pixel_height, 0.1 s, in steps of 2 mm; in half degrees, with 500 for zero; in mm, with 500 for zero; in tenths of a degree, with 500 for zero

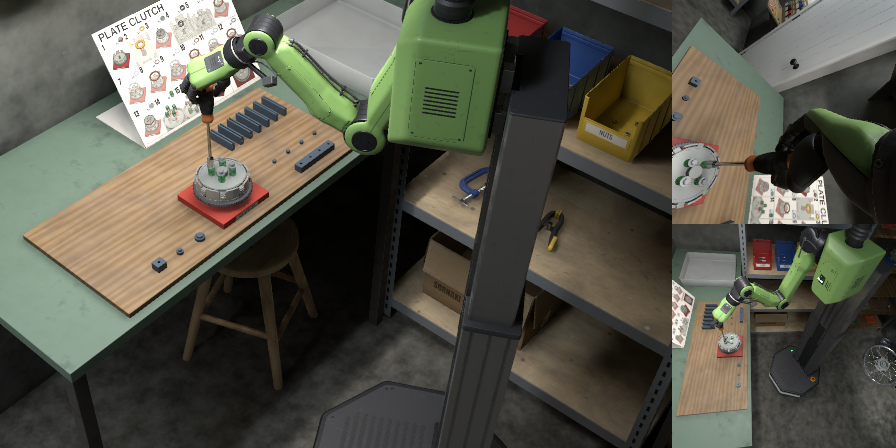R -233 1155 1604, -17 86 48, -94 0 -34, 25, tips 15 24 124, 25 65 125, 6 63 125, -10 42 56. Base. Camera 2317, 3 69 73, 100 -4 0

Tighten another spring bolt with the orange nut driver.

R204093581490511497485t504534488i496481493m499486494r500500500 B500500500
